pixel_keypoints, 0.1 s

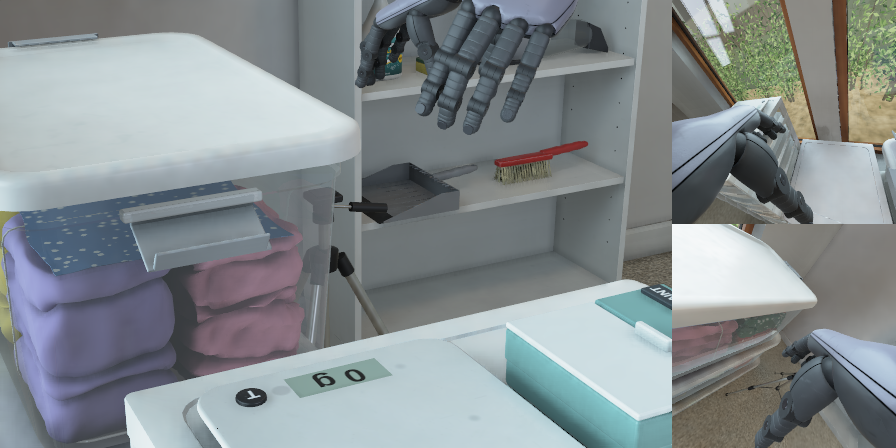R 85 -179 1425, 1 93 36, -78 -22 59, 96, tips 15 -12 123, 26 105 124, 5 106 125, -16 106 122, -40 102 103. L 108 -107 935, -28 87 40, 46 -24 85, 96, tips 15 12 123, 26 -105 124, 5 -106 125, -16 -106 122, -40 -102 103. Base. Camera 1333, -1 -93 -36

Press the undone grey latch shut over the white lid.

R566150500 L676120501
